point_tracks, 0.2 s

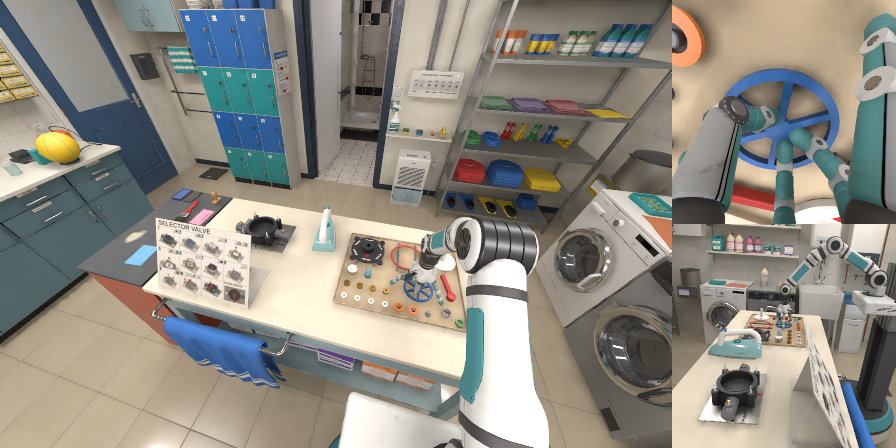R 341 263 976, 0 75 66, 48 -58 66, 19, tips 0 -19 144, 100 -32 140, 7 12 144, -11 17 145, -100 -33 140. Base. Head 15 41. Camera 861, 0 -75 -66
0: (423.4, 267.8, 0.897)
1: (415.1, 289.3, 0.963)
2: (417.5, 282.1, 0.989)
3: (0.000, -0.019, 0.144)
4: (0.100, -0.032, 0.140)
5: (0.007, 0.012, 0.144)
6: (-0.011, 0.017, 0.145)
7: (-0.100, -0.033, 0.140)
base: (0.000, 0.000, 0.000)
head: (0.263, 0.722)

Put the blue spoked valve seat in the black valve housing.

0: (423.8, 267.0, 0.894)
1: (416.0, 286.9, 0.966)
2: (417.2, 283.2, 0.980)
3: (0.000, 0.003, 0.131)
4: (0.097, -0.032, 0.141)
5: (0.001, -0.003, 0.135)
6: (-0.002, 0.000, 0.134)
7: (-0.097, -0.032, 0.141)
